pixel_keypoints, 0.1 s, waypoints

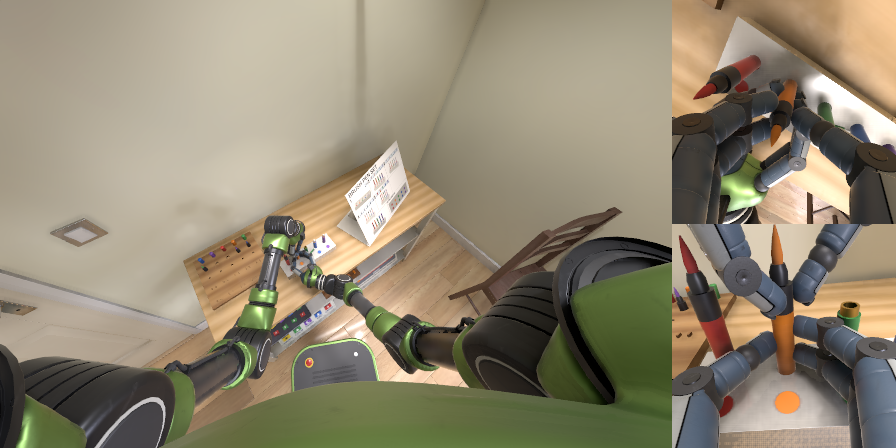R -162 137 951, -59 -62 52, 81 -50 32, 8, tips 0 -12 145, 12 13 146, -12 12 146. L -163 107 918, -8 64 76, 46 -66 60, 10, tips 0 14 145, 12 -13 147, -12 -13 147. Base. Camera 939, 0 -54 -84

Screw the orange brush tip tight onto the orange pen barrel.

R476578500459548502463545498t500522489i500480491m500481491 L458510501461534497459539505t500490496i500507497m500508497 B500500500
